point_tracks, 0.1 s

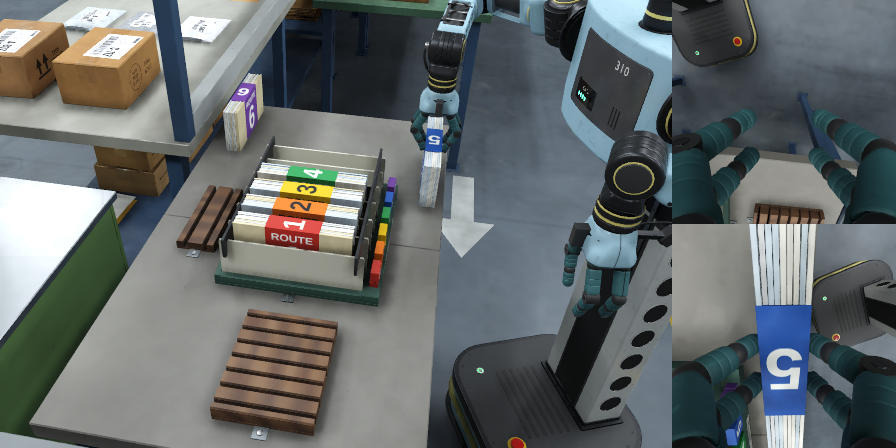R 222 -187 1406, -2 78 62, 99 11 -11, 31, tips 19 -23 130, 19 24 131, -19 24 131, -19 -23 131. L 363 100 898, -2 78 62, -4 62 -78, 43, tips 19 30 131, 19 -30 131, -19 -29 131, -19 30 132. Base. Camera 811, 2 -78 -62
0: (439.6, 92.3, 1.331)
1: (421.7, 139.5, 1.409)
2: (444.2, 141.7, 1.404)
3: (0.019, -0.023, 0.130)
4: (0.019, 0.024, 0.131)
5: (-0.019, 0.024, 0.131)
6: (-0.019, -0.023, 0.131)
10: (610.9, 227.8, 0.823)
11: (592.0, 308.1, 0.873)
12: (580.1, 277.1, 0.923)
13: (0.019, 0.030, 0.131)
14: (0.019, -0.030, 0.131)
15: (-0.019, -0.029, 0.131)
16: (-0.019, 0.030, 0.132)
base: (0.000, 0.000, 0.000)

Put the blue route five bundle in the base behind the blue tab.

0: (442.1, 75.2, 1.307)
1: (427.1, 124.5, 1.384)
2: (443.1, 126.1, 1.380)
3: (0.019, -0.013, 0.127)
4: (0.019, 0.009, 0.126)
5: (-0.019, 0.009, 0.126)
6: (-0.019, -0.010, 0.126)
10: (611.1, 228.0, 0.823)
11: (592.2, 308.4, 0.873)
12: (580.2, 277.2, 0.923)
16: (-0.019, 0.030, 0.131)
